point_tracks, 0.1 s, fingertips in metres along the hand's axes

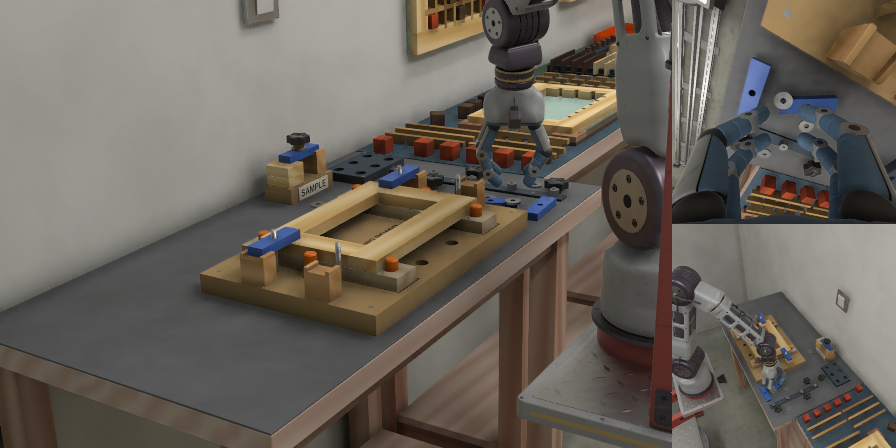R 281 -81 1669, 6 89 46, -99 0 12, 31, tips 19 -23 147, 18 24 146, -18 24 146, -18 -24 146. Base. Camera 531, -5 -94 -34
0: (512.9, 101.0, 1.615)
1: (527.8, 171.8, 1.666)
2: (495.4, 172.1, 1.673)
3 thumb: (0.019, -0.023, 0.147)
4 index: (0.018, 0.024, 0.146)
5 middle: (-0.018, 0.024, 0.146)
6 ring: (-0.018, -0.024, 0.146)
base: (0.000, 0.000, 0.000)

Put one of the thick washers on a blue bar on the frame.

0: (513.1, 110.3, 1.619)
1: (526.5, 180.7, 1.671)
2: (497.1, 180.9, 1.677)
3 thumb: (0.019, -0.020, 0.146)
4 index: (0.018, 0.020, 0.145)
5 middle: (-0.018, 0.020, 0.145)
6 ring: (-0.018, -0.020, 0.145)
